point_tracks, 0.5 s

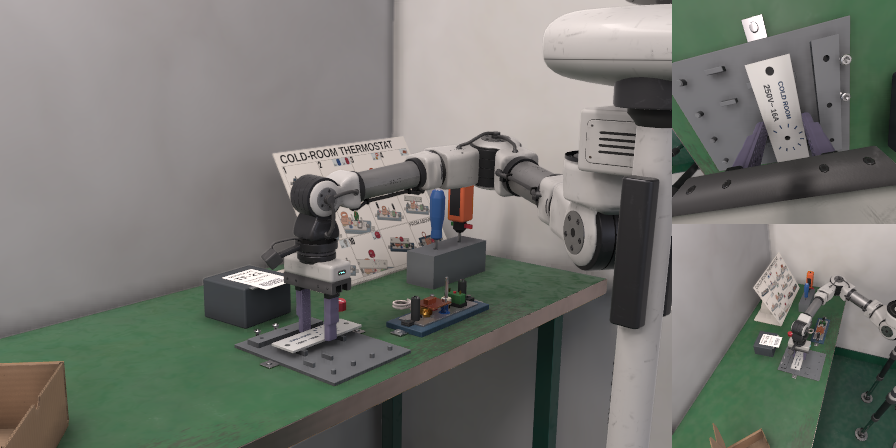R -31 174 1332, 1 98 20, -73 -13 67, 49. Base. Camera 1284, -1 -98 -21
0: (315.7, 257.6, 1.307)
1: (331.7, 332.3, 1.308)
2: (301.9, 323.2, 1.355)
base: (0.000, 0.000, 0.000)

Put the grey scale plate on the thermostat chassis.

0: (335.3, 230.2, 1.318)
1: (349.4, 303.8, 1.322)
2: (322.7, 296.6, 1.363)
